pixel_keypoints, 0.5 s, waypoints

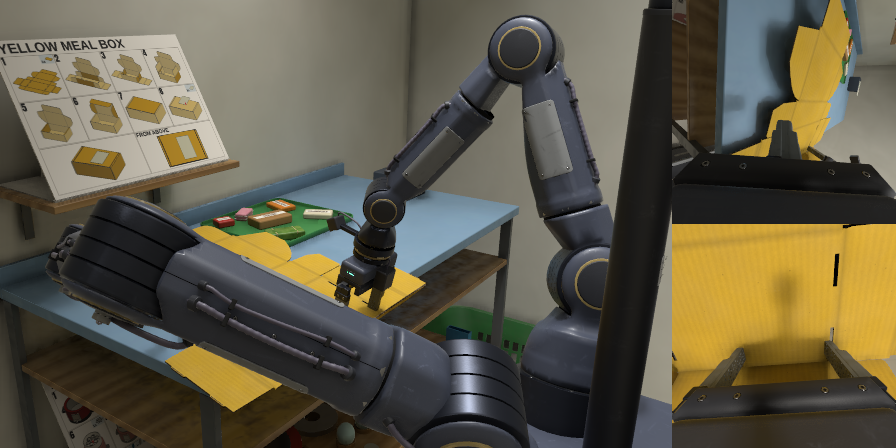R 35 161 1177, -20 88 43, 58 -25 78, 110. L -258 120 1041, 28 34 89, 33 -91 24, 0. Base. Camera 1346, 1 -95 -31

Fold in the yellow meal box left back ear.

R548568490499662500539622500 L279620588329602580327622585 B500500500
